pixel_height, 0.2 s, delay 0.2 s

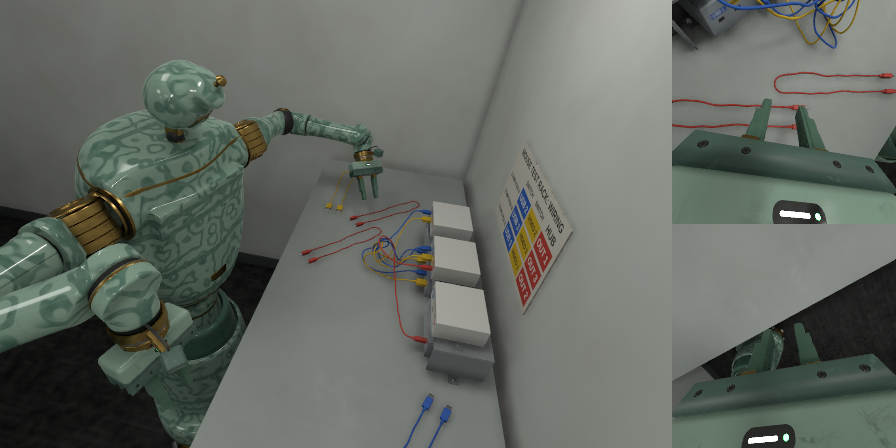R -203 541 287, 15 98 -8, -46 0 -89, 30. L 169 692 1091, 22 78 -59, -93 -1 -35, 35. Base. Camera 793, 4 60 80, 100 -7 0

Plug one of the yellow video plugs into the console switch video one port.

R173387252 L347193074501555500500 B500500500
